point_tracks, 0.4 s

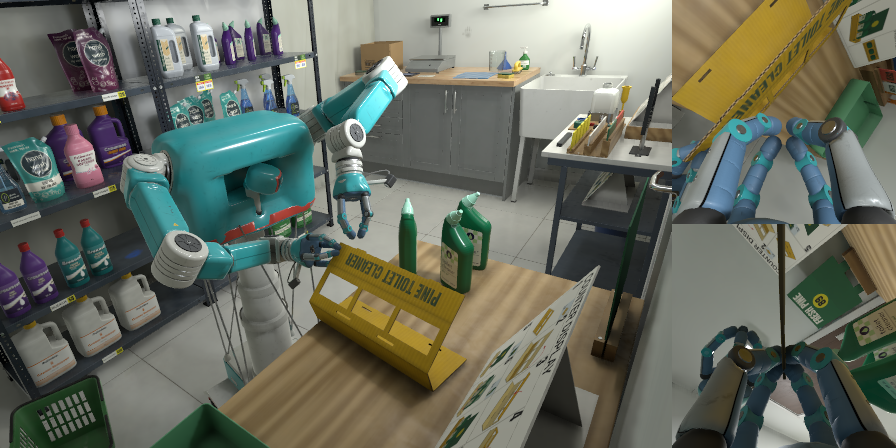R 3 64 1032, 80 -1 -60, 55 -37 75, 1, tips 0 -7 122, 7 0 122, 0 7 123, -7 0 123. L 44 19 941, 10 98 -15, 70 -18 -69, 11, tips 0 12 123, 12 0 123, 0 -12 123, -12 0 123. Base. Camera 666, -8 -89 -44
0: (298.0, 249.1, 1.104)
1: (333.7, 252.0, 1.024)
2: (338.6, 248.4, 1.039)
3: (0.000, -0.007, 0.122)
4: (0.007, 0.000, 0.122)
5: (0.000, 0.007, 0.123)
6: (-0.007, 0.000, 0.123)
10: (349.2, 177.6, 0.959)
11: (360.7, 230.5, 0.930)
12: (350.0, 232.9, 0.951)
13: (0.000, 0.012, 0.123)
14: (0.012, 0.000, 0.123)
15: (0.000, -0.012, 0.123)
16: (-0.012, 0.000, 0.123)
base: (0.000, 0.000, 0.000)

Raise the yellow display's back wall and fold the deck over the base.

0: (306.0, 253.6, 1.130)
1: (343.6, 257.8, 1.056)
2: (347.9, 256.4, 1.073)
3: (0.000, 0.018, 0.102)
4: (-0.027, 0.000, 0.090)
5: (0.000, -0.027, 0.090)
6: (0.027, 0.000, 0.089)
10: (331.4, 215.1, 0.965)
11: (342.3, 268.7, 0.937)
12: (332.2, 270.3, 0.958)
14: (0.012, 0.000, 0.124)
15: (0.000, -0.013, 0.123)
